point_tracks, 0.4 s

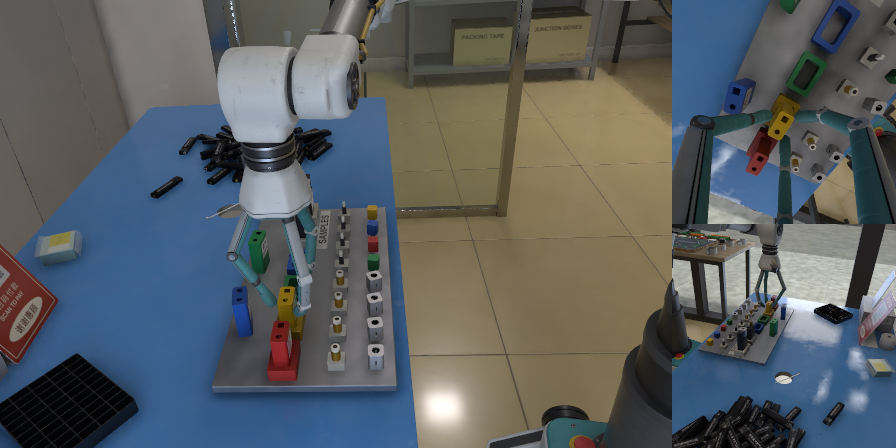R -61 99 729, 6 84 53, 100 -3 -7, 33, tips 0 -24 200, 19 12 199, -19 13 199. Base. Camera 538, -6 -84 -54
0: (278.4, 221.6, 0.665)
1: (269.3, 298.1, 0.731)
2: (308.9, 297.2, 0.727)
3: (0.000, -0.024, 0.200)
4: (0.019, 0.012, 0.199)
5: (-0.019, 0.013, 0.199)
base: (0.000, 0.000, 0.000)

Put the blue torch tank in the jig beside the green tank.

0: (277.7, 218.3, 0.662)
1: (266.2, 295.6, 0.728)
2: (310.9, 294.4, 0.724)
3: (0.000, -0.026, 0.200)
4: (0.022, 0.013, 0.199)
5: (-0.023, 0.014, 0.199)
